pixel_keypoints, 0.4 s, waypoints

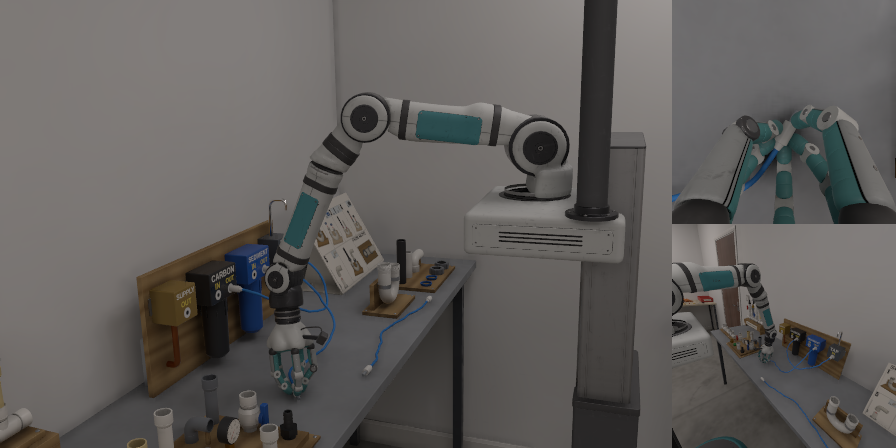R -96 371 1533, 9 100 4, -100 9 4, 13, tips 0 -16 147, 26 -9 146, 8 11 147, -9 12 147, -16 -5 147. Base. Camera 711, -4 -98 -22

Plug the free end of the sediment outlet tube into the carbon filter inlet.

R454665500463741500453742500t500513494i486505494m491488491r510486490l516505492 B500500500
